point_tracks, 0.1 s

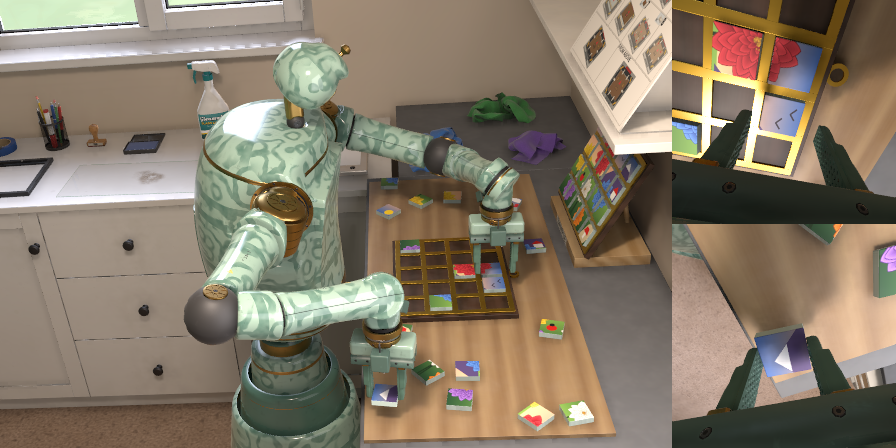R 90 301 1545, 7 87 49, 98 4 -21, 46. L 344 92 1848, 7 87 48, 100 -4 -7, 64. Base. Camera 1099, -8 -86 -50
0: (382.0, 336.2, 1.486)
1: (366.9, 387.8, 1.552)
2: (402.8, 391.0, 1.538)
10: (495.3, 217.0, 1.790)
11: (513.6, 264.8, 1.845)
12: (474.4, 266.1, 1.851)
base: (0.000, 0.000, 0.000)

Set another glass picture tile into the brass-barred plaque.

0: (395.5, 319.2, 1.507)
1: (382.2, 367.8, 1.580)
2: (413.7, 377.1, 1.551)
10: (499.6, 212.4, 1.802)
11: (518.6, 260.0, 1.857)
12: (477.8, 261.6, 1.863)
